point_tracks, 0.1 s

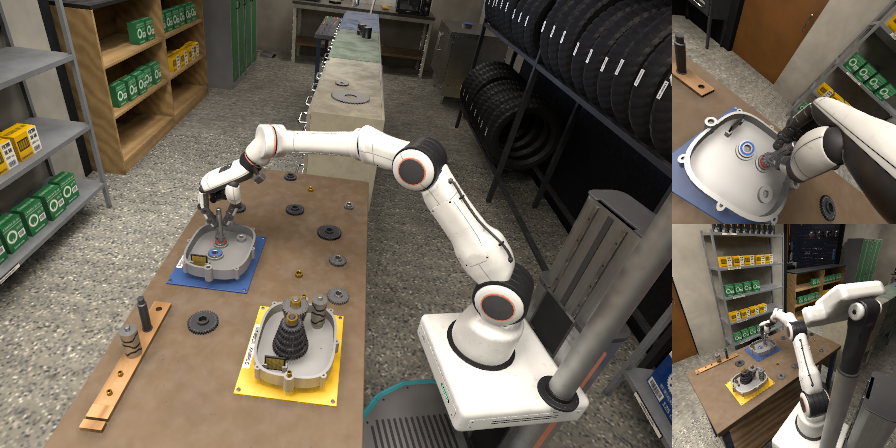R -339 -11 1226, -14 82 55, -99 -10 -10, 5, tips 21 52 176, 34 79 178, 9 78 178, -14 61 79, -31 59 72. Base. Camera 839, 10 -82 -57
0: (218.5, 183.4, 1.160)
1: (223.4, 219.8, 1.227)
2: (214.7, 218.9, 1.225)
3: (0.021, 0.052, 0.176)
4: (0.034, 0.079, 0.178)
5: (0.009, 0.078, 0.178)
6: (-0.014, 0.061, 0.079)
7: (-0.031, 0.059, 0.072)
base: (0.000, 0.000, 0.000)

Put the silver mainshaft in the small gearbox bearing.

0: (218.7, 184.8, 1.161)
1: (222.8, 220.9, 1.228)
2: (215.9, 220.2, 1.226)
3: (0.022, 0.069, 0.170)
4: (0.031, 0.071, 0.175)
5: (0.009, 0.071, 0.174)
